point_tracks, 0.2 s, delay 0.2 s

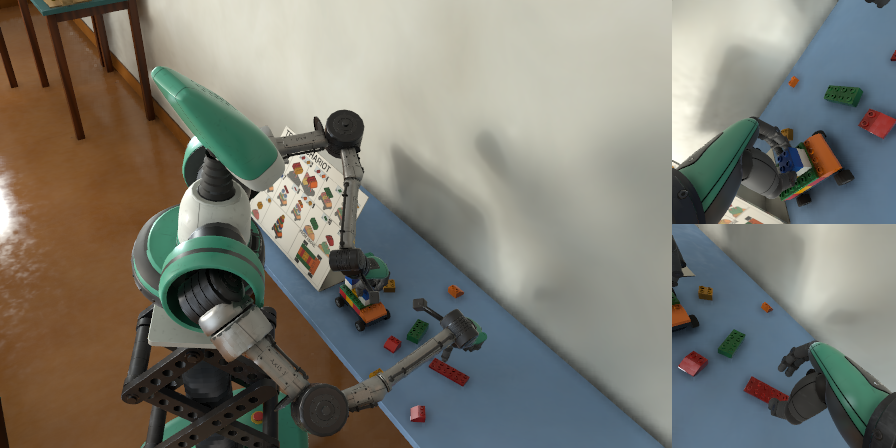R 271 294 1556, -15 71 68, 60 -48 64, 42, tips 15 18 124, 23 75 125, 6 75 125, -10 40 66, -21 39 59. L 82 167 1694, -19 57 80, -83 34 -43, 25, tips 14 -25 124, 24 -65 126, 7 -65 124, -10 -43 56, -22 -42 51. Base. Camera 1285, 3 -78 -63
0: (465.6, 316.9, 1.474)
1: (444.4, 356.7, 1.536)
2: (457.2, 340.8, 1.576)
3: (0.015, 0.018, 0.124)
4: (0.023, 0.075, 0.125)
5: (0.006, 0.075, 0.125)
6: (-0.010, 0.040, 0.066)
7: (-0.021, 0.039, 0.059)
10: (378.5, 264.2, 1.598)
11: (360.0, 292.1, 1.684)
12: (374.5, 285.3, 1.704)
13: (0.014, -0.025, 0.124)
14: (0.024, -0.065, 0.126)
15: (0.007, -0.065, 0.124)
16: (-0.010, -0.043, 0.056)
17: (-0.022, -0.042, 0.051)
base: (0.000, 0.000, 0.000)

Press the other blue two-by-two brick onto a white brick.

0: (466.1, 316.8, 1.475)
1: (444.8, 356.7, 1.537)
2: (457.6, 340.7, 1.576)
10: (378.3, 264.4, 1.600)
11: (361.9, 291.0, 1.690)
12: (371.7, 286.5, 1.703)
13: (0.019, -0.056, 0.113)
14: (0.022, -0.048, 0.120)
15: (0.006, -0.052, 0.119)
17: (-0.021, -0.041, 0.051)
